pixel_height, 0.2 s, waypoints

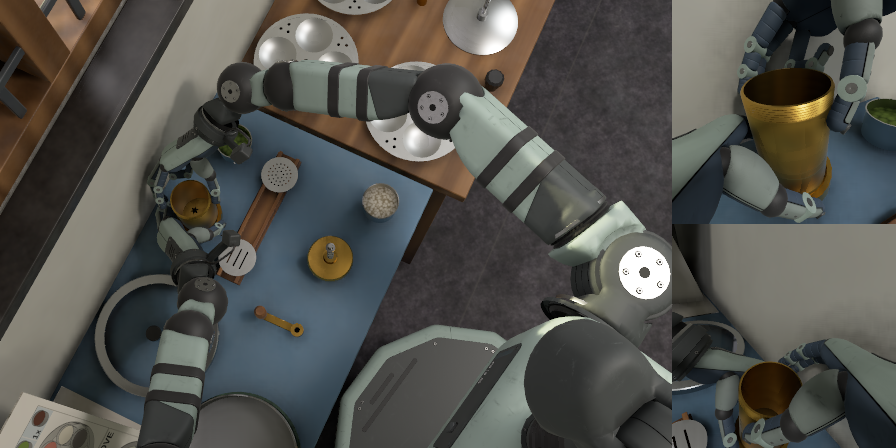R -210 1181 322, 3 79 -61, -100 0 -5, 65, tips 13 0 104, 20 77 105, 5 77 105, -8 34 55. L -207 1257 316, 30 74 60, 90 -1 -43, 64, tips 13 -1 105, 19 -78 106, 7 -78 105, -9 -36 46. Base. Camera 1272, 1 97 23, 100 -1 0

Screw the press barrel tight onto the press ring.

R187197091500522500497t500499500i500495500m500495500r500500499 L197214014500501499484t502461494i498521499m499521497r500500500 B500500500
